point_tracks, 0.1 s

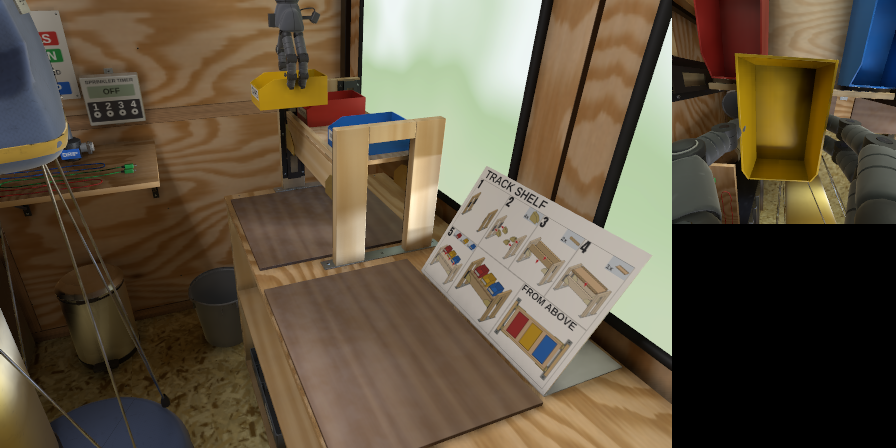R -122 -394 1227, 0 88 48, 35 45 -82, 98, tips 0 -63 176, 15 58 178, -15 58 178. Base. Camera 661, 0 -88 -48
0: (287.3, 26.2, 1.169)
1: (283.5, 71.0, 1.275)
2: (295.6, 79.3, 1.178)
3: (0.000, -0.063, 0.176)
4: (0.015, 0.058, 0.178)
5: (-0.015, 0.058, 0.178)
base: (0.000, 0.000, 0.000)

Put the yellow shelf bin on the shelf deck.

0: (307.8, 22.4, 1.167)
1: (303.4, 68.1, 1.267)
2: (315.3, 75.1, 1.182)
3: (0.000, -0.025, 0.172)
4: (0.015, 0.028, 0.175)
5: (-0.015, 0.028, 0.175)
base: (0.000, 0.000, -0.001)
